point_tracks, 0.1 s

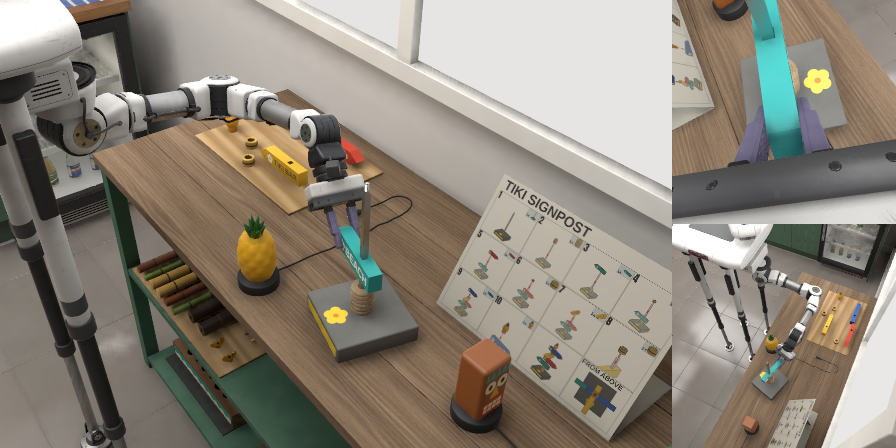R 24 32 1398, 25 97 -8, -93 22 -29, 28. Base. Camera 1035, 1 -79 -61
0: (332.0, 180.5, 1.408)
1: (358.3, 236.6, 1.405)
2: (335.8, 242.0, 1.392)
base: (0.000, 0.000, 0.000)

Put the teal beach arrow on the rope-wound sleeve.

0: (331.7, 192.5, 1.425)
1: (351.5, 249.5, 1.419)
2: (341.9, 251.8, 1.413)
